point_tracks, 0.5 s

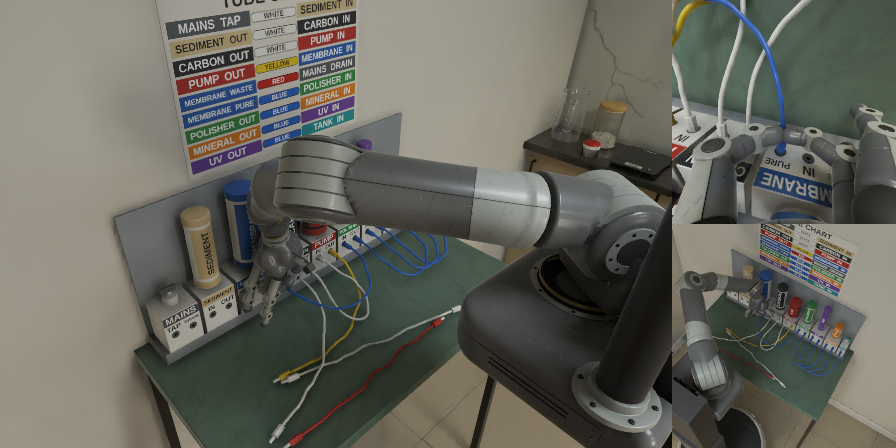R -124 155 1185, 3 71 70, -66 55 -52, 0, tips 0 -12 160, 30 95 177, 0 8 160, -30 95 176. Base. Camera 1715, 0 -84 -55
0: (278.3, 253.9, 1.101)
1: (286.8, 284.1, 1.190)
2: (281.0, 289.2, 1.180)
3: (0.000, -0.012, 0.160)
4: (0.030, 0.095, 0.177)
5: (0.000, 0.008, 0.160)
6: (-0.030, 0.095, 0.176)
base: (0.000, 0.000, 0.000)

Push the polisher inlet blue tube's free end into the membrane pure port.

0: (276.1, 252.2, 1.104)
1: (284.4, 282.1, 1.195)
2: (278.6, 287.2, 1.184)
3: (0.000, 0.006, 0.147)
5: (0.000, -0.017, 0.143)
6: (-0.030, 0.095, 0.177)
